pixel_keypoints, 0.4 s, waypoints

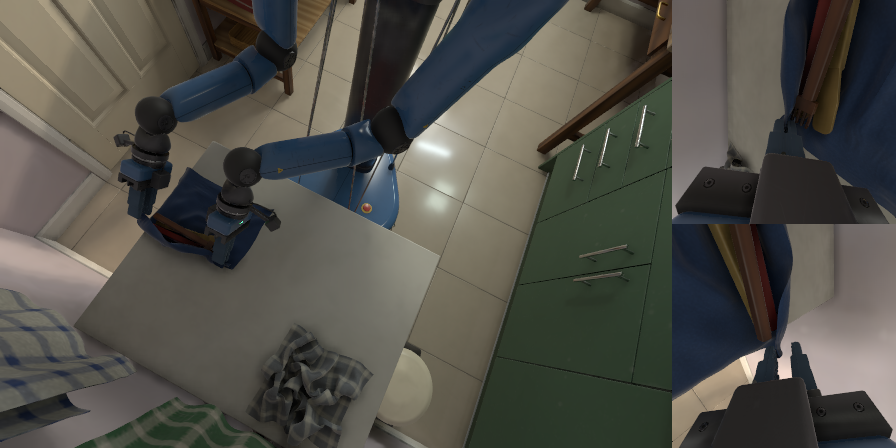R -452 -33 708, -39 84 38, -22 32 -92, 20. L -258 72 687, -37 81 46, 26 -38 89, 3. Base. Camera 1521, 8 -30 -95

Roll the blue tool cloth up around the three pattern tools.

R315393487315461493298468483 L396481500387544496383549504 B500500500
